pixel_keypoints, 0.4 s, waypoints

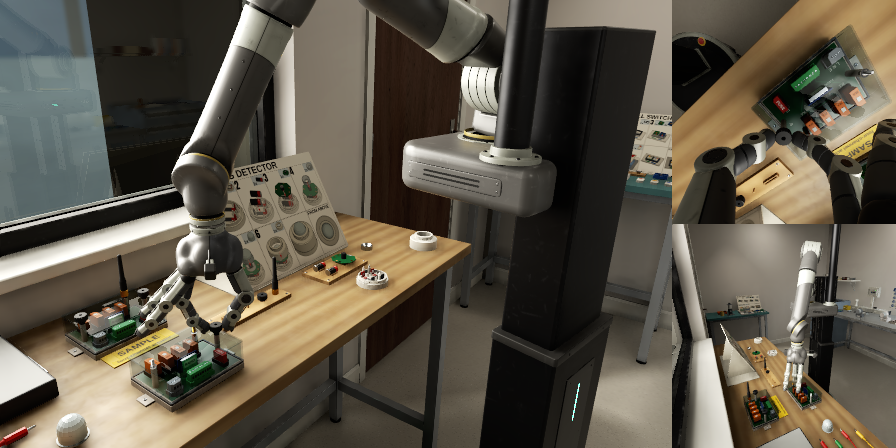R -220 176 926, -1 95 33, -98 5 -18, 20, tips 0 -24 176, 30 121 161, 0 20 179, -30 125 157. Base. Camera 550, 1 -95 -32

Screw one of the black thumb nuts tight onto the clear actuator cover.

R374551500385642494374641506t500520492i500491507m500471486r500489509 B500500500
